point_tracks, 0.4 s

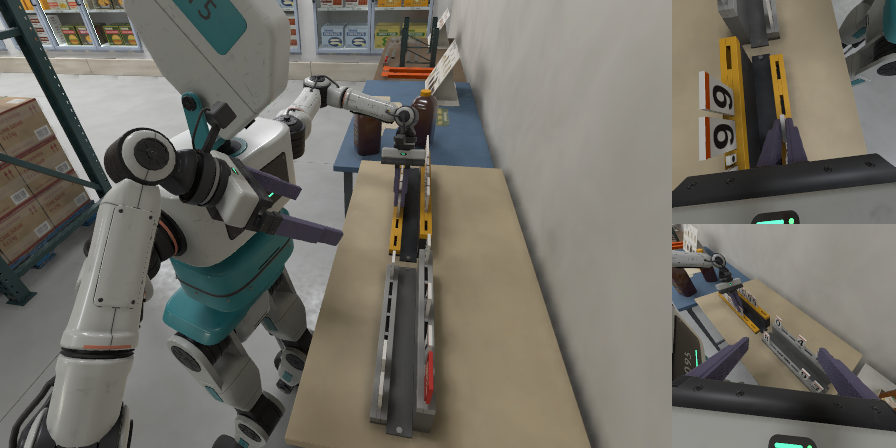R -40 -19 589, 69 20 69, 51 54 -67, 128. L 198 -67 1146, -4 97 26, -98 -9 16, 9. Base. Camera 734, -3 -78 -62
0: (246.1, 191.9, 0.506)
1: (290.5, 189.5, 0.638)
2: (333.5, 237.5, 0.539)
10: (401.7, 163.0, 1.115)
11: (393.6, 201.2, 1.148)
12: (402.9, 201.9, 1.143)
base: (0.000, 0.000, 0.000)

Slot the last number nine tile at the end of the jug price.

0: (246.1, 191.9, 0.506)
1: (290.6, 189.4, 0.638)
2: (333.5, 237.5, 0.539)
10: (401.7, 160.5, 1.108)
11: (390.3, 198.8, 1.143)
12: (406.5, 200.0, 1.135)
